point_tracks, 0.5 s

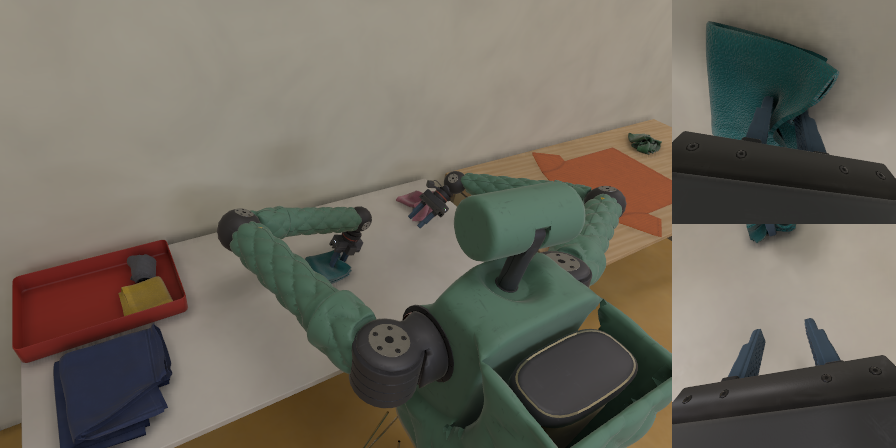R 312 -14 1723, -71 70 12, -48 -60 64, 50. L 2 147 1643, -38 79 48, 81 4 58, 28. Base. Camera 1990, 9 -76 -65
0: (437.6, 197.7, 1.709)
1: (420.5, 224.8, 1.701)
2: (409.7, 214.0, 1.746)
10: (348.3, 237.5, 1.585)
11: (340.7, 262.4, 1.656)
12: (330.2, 262.5, 1.629)
base: (0.000, 0.000, 0.000)

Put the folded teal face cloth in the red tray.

0: (437.5, 197.6, 1.709)
1: (420.4, 224.7, 1.701)
2: (409.6, 214.0, 1.746)
10: (349.5, 238.8, 1.592)
11: (337.9, 264.0, 1.654)
12: (329.5, 263.1, 1.628)
